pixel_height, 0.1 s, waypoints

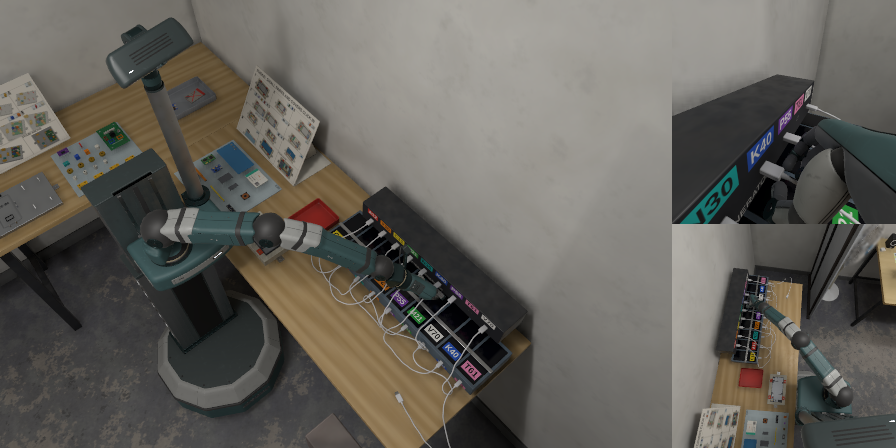R 270 1587 844, 43 80 41, 70 0 -72, 8, tips 17 31 107, 18 64 108, 6 44 70. Base. Camera 1703, -2 82 57, 100 3 0

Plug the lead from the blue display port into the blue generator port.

R433288116500499500504t501498500i500501500m500500502
